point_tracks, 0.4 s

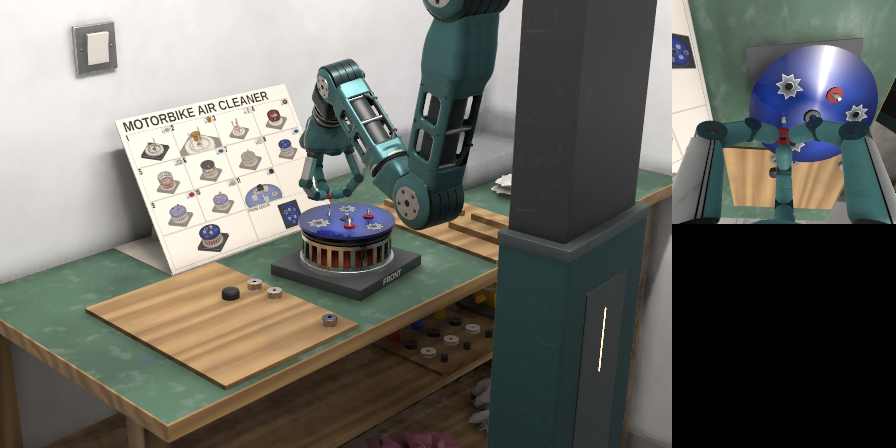R -15 -46 1825, 1 93 36, 34 33 -88, 14, tips 0 -16 136, 13 8 136, -13 8 136. Base. Camera 1541, 0 -93 -36
0: (326.0, 133.7, 1.782)
1: (323.6, 194.6, 1.840)
2: (329.8, 200.4, 1.810)
3: (0.000, -0.016, 0.136)
4: (0.013, 0.008, 0.136)
5: (-0.013, 0.008, 0.136)
base: (0.000, 0.000, 0.000)

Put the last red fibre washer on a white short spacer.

0: (326.7, 135.5, 1.784)
1: (325.5, 197.4, 1.835)
2: (329.1, 200.8, 1.818)
3: (0.000, -0.015, 0.135)
4: (0.010, 0.006, 0.134)
5: (-0.010, 0.006, 0.134)
